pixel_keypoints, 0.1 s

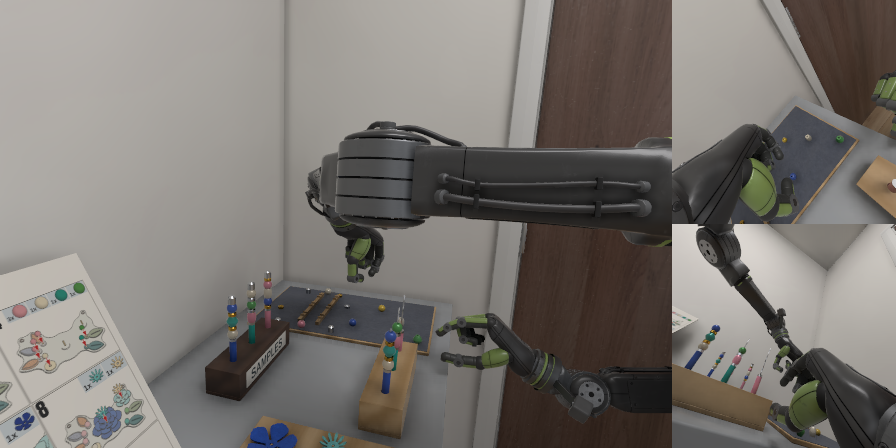R 189 205 707, -95 18 25, -18 -98 2, 15, tips 15 26 125, 15 68 125, 7 43 74, -10 40 66, -22 39 60. L 57 110 804, -3 98 20, -56 15 -81, 16, tips 16 -24 106, 17 -66 107, 6 -43 74, -10 -40 66, -22 -39 59. Base. Camera 404, 3 -98 -21

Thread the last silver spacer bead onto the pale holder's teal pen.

R683665500611690500607664500t500500500i500501501r500500500l500500500 L526500537521589539527583535t501495500i500501501m499500500r499500500l501500501 B500500500
